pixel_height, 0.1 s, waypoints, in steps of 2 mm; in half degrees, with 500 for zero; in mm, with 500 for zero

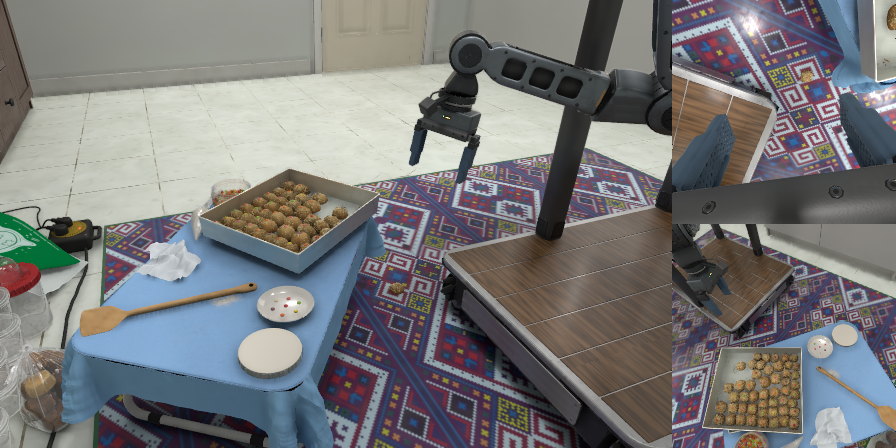R 205 387 917, -15 99 -1, -81 -12 58, 94. Camera 769, 0 49 87, 100 0 0

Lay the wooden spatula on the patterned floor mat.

R427170189505486503500
